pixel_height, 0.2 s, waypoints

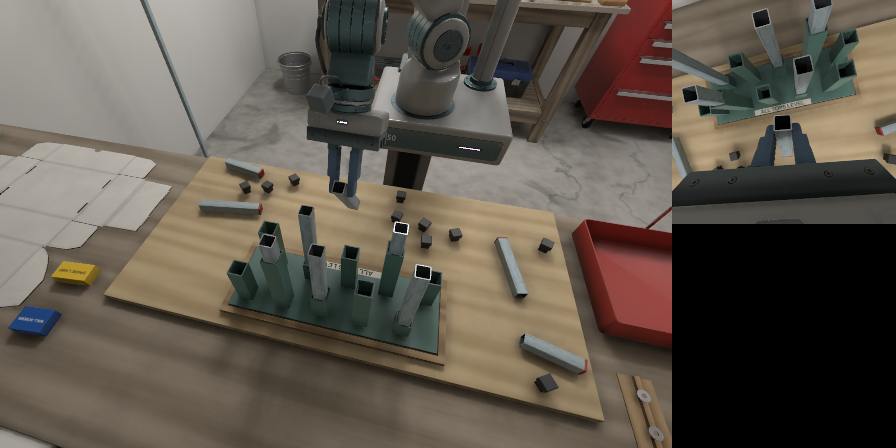R 9 360 372, -6 93 -35, -93 7 36, 19. Base. Camera 559, -1 77 63, 100 1 0

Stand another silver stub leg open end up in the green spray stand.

R348188236466493516481 B500500500
